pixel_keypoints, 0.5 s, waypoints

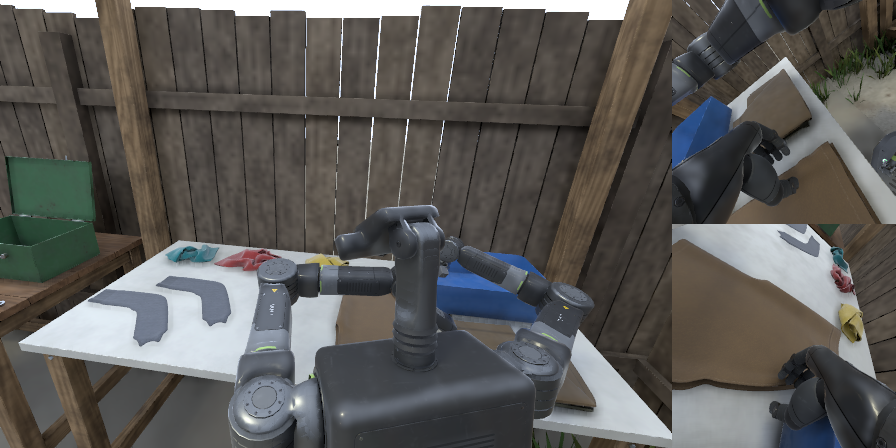R 268 267 1009, 13 95 29, -93 2 38, 34, tips 15 23 125, 21 72 126, 4 71 125, -13 71 122, -29 74 110. L 262 334 800, -4 94 35, -100 -5 3, 33, tips 15 -23 124, 21 -71 126, 4 -71 126, -13 -71 122, -28 -73 110. Base. Camera 641, 4 -94 -35

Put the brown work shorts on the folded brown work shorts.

R590580429599639423573622455t500484500i500516500m500517500r500516500l501516499 L534587605518646582545638617t500516500i500484500m500485500r500483500l500483499 B500500500
